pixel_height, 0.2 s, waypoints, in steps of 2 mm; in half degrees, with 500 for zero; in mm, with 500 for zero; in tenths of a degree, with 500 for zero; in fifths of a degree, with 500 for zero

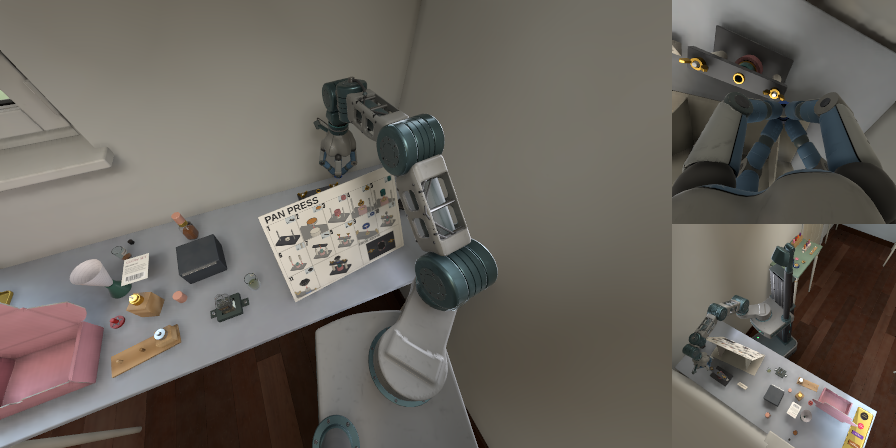R 8 583 646, 0 100 0, 100 0 -1, 12, tips 0 -16 155, 15 0 155, 0 15 155, -16 0 155. Base. Head -6 54. Camera 1555, 0 81 58, 100 0 0

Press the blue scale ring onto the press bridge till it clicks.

R323174486500510500488t500503498i492500496m500494497r508500496 B500500500
